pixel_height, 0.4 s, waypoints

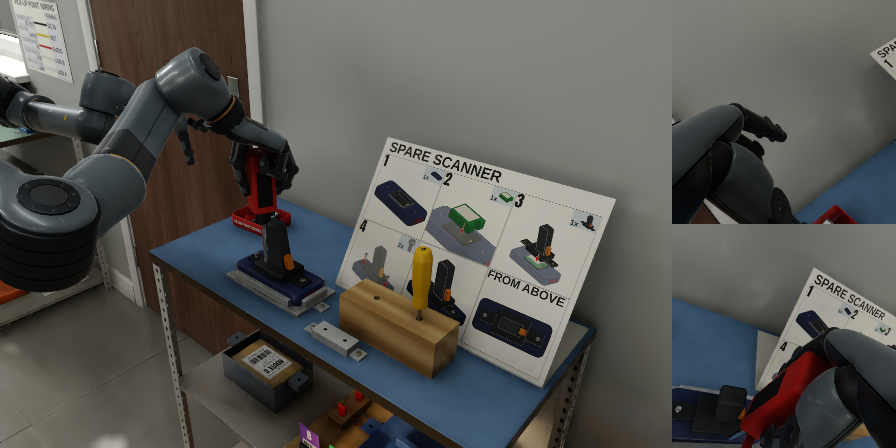R -123 380 875, -3 100 3, 92 1 40, 36, tips 16 18 123, 26 70 125, 6 70 124, -14 43 56. L -252 376 1093, 49 86 11, -71 47 -52, 71, tips 17 13 122, 29 -105 124, 6 -43 75, -13 -40 67. Base. Camera 610, 0 46 89, 100 0 0

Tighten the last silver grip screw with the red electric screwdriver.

R249173226499501500485t503536488i498481494m500482493r500500500 L211140234500500500501t500500500i500500501m500500500r500500500 B500500500
